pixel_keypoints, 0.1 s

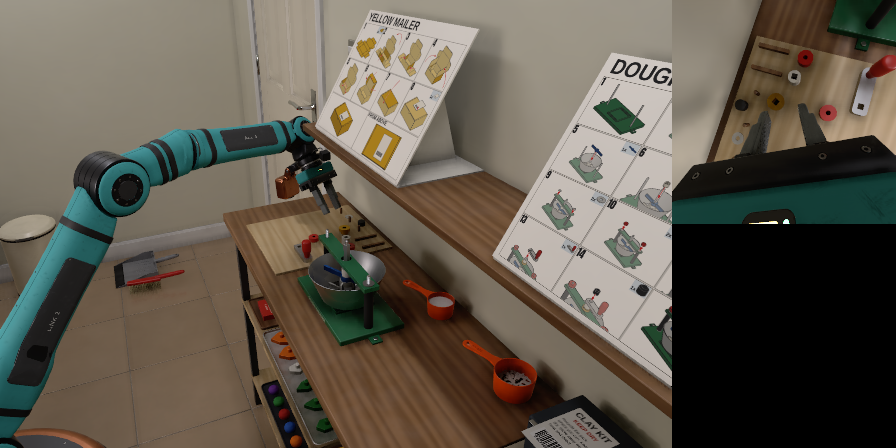R -14 -47 1510, 43 90 4, -63 33 -71, 39. Base. Camera 722, -2 -89 -45

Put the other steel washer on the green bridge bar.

R486414541510464543497474544 B500500500
